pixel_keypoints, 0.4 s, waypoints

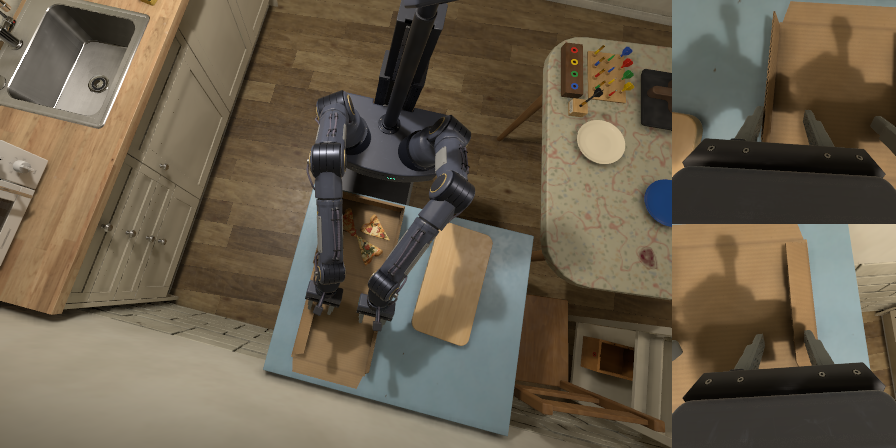R -55 285 1064, -18 66 73, -97 -26 -1, 57. L 117 324 1042, -8 68 73, -97 -22 11, 57. Base. Camera 1969, 0 -20 -98

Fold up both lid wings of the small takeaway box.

R488597512495628508476620514 L555623503532643495549649510 B500500500
